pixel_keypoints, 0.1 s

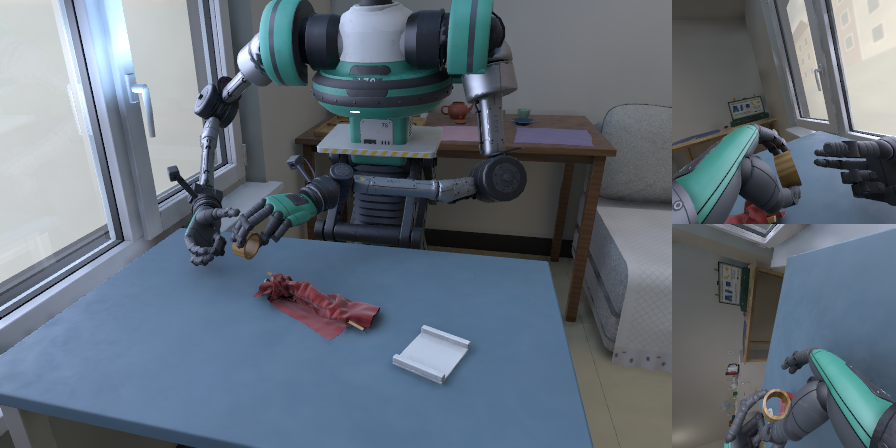R -221 18 950, 69 3 -72, -46 79 -41, 84, tips 15 -2 124, 24 96 125, 6 98 125, -10 40 66, -22 39 60. L -163 33 920, -64 76 5, 34 23 91, 46, tips 15 -16 124, 24 -77 125, 6 -77 125, -11 -43 56, -22 -42 51. Base. Camera 478, -3 -92 -39

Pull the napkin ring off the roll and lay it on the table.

R360512493405487491377548493t500504500i500497500m500498500l500500500 L454452501418529492405521507t501482497i499508499m500509498r501501500l501501501 B500500500
